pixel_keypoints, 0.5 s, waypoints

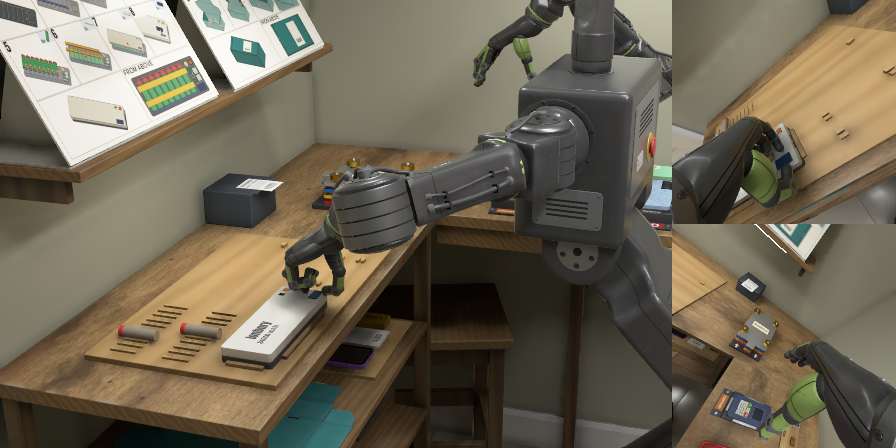R 344 -286 2049, 3 94 35, -90 -12 41, 96, tips 15 -12 123, 21 106 124, 4 106 125, -13 107 122, -28 104 102. L -34 119 1660, 4 94 35, 93 9 -35, 11, tips 18 -29 106, 17 -65 108, 6 -44 73, -10 -40 64, -22 -40 57. Base. Camera 721, -3 -94 -35

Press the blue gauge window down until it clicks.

R670199500696290500641285500 L476503498484606499472603497t500495500i501510500m500500501r500500502l501502502
